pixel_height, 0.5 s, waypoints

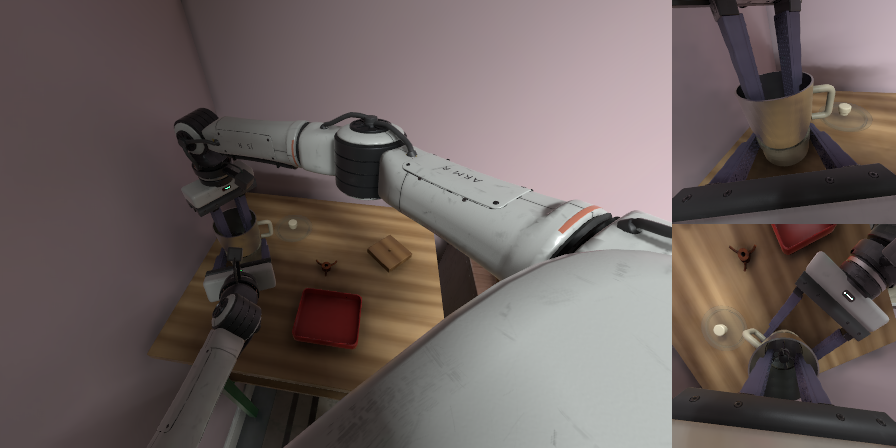R -227 484 432, 0 100 0, -68 0 -74, 40. L -226 536 432, -25 40 88, 96 0 27, 85. Base. Head -35 46. Camera 560, 0 72 69, 100 0 0

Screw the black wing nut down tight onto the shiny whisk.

R238234076500500500462 L244248023499500500490 B500500500 E501500
